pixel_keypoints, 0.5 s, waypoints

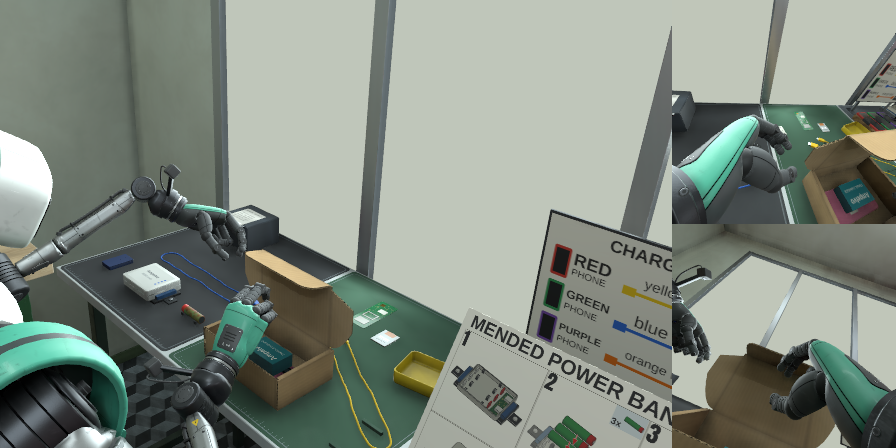R -139 150 1140, 35 -15 92, 22 -95 -24, 33, tips 15 22 124, 23 72 125, 7 69 123, -10 41 66, -21 40 59. L -219 57 1332, 51 83 -23, -70 25 -67, 25, tips 15 -27 125, 24 -67 125, 6 -67 126, -10 -40 66, -21 -39 60. Base. Camera 751, 5 -91 -40

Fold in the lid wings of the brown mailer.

R398641457431664454446619460t500499500i500501499m499502502r500500500l500499501 L369469500t500500500i500500500m500500500r500500500l500500499 B500500500
